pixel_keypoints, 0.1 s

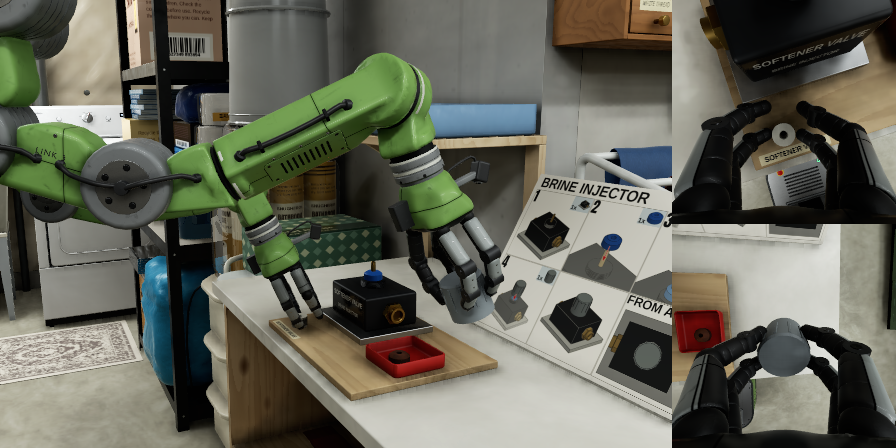R 156 80 783, 38 90 20, 42 3 -91, 35, tips 18 -26 146, 18 25 146, -18 25 146, -18 -25 146. L -51 154 1129, 44 88 21, 11 18 -98, 27, tips 19 21 147, 18 -22 147, -18 -22 147, -18 23 147. Base. Camera 403, -1 -98 -19

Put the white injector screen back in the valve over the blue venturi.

R592462500616593491636599509t499516495i505475490m505476491r505525490 L439541500471635503469625498t500497499i500504499m500504499r500495500 B500500500
